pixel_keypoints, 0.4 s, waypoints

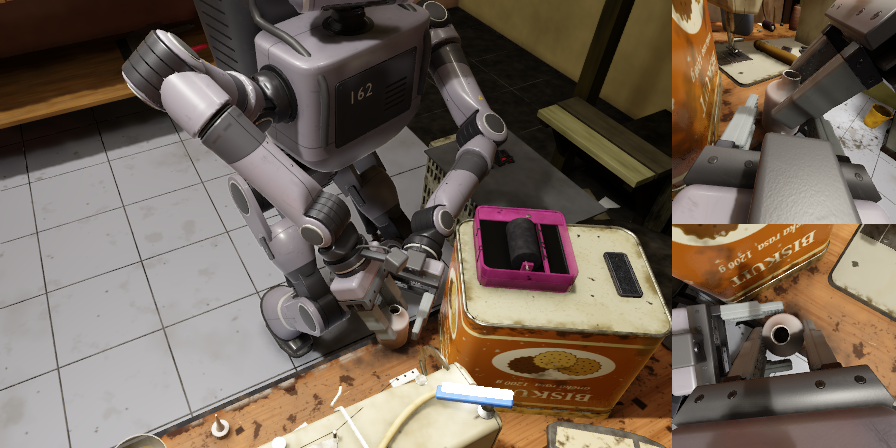R 86 148 854, 50 74 45, -39 66 -65, 46. L 93 157 874, -39 75 -53, -92 -27 28, 63. Camera 1530, -1 -71 -71

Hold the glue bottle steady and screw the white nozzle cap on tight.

R517559500560619497548662502 L578562495
